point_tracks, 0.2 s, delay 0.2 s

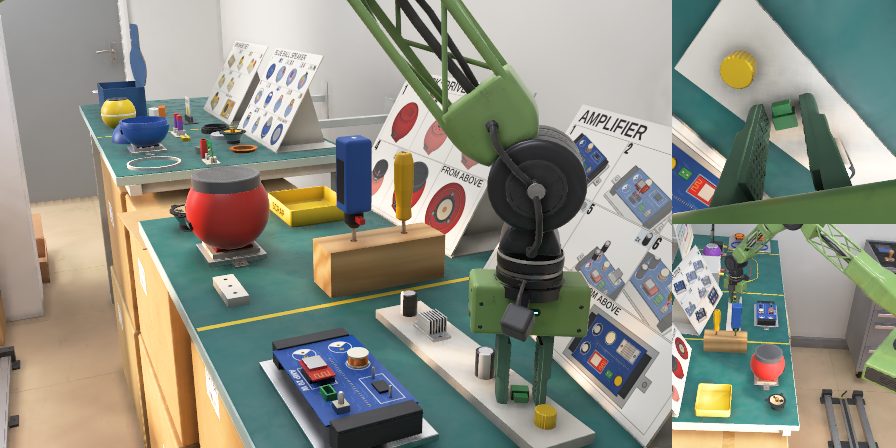R 192 186 728, 2 95 31, -99 -2 12, 27. Base. Camera 1333, -1 -95 -31
0: (526.4, 294.7, 0.691)
1: (541.5, 401.1, 0.725)
2: (495.8, 398.8, 0.730)
base: (0.000, 0.000, 0.000)

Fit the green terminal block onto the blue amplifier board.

0: (527.3, 285.2, 0.689)
1: (541.7, 392.9, 0.722)
2: (496.7, 390.6, 0.727)
